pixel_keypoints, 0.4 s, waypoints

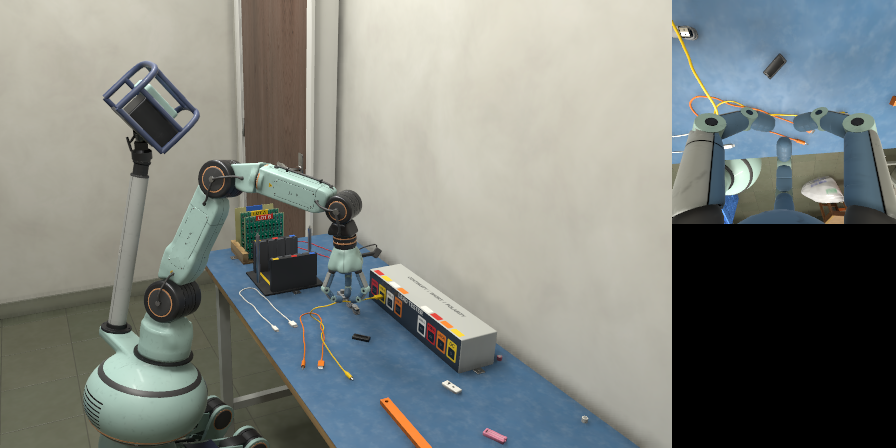R 28 197 1628, 4 95 31, -11 31 -95, 23, tips 0 -20 133, 17 10 133, -17 10 133. Base. Camera 1669, 2 -94 -34

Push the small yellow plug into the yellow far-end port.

R495582478510651454500656451t500500500i500500500m500500500 B500500500
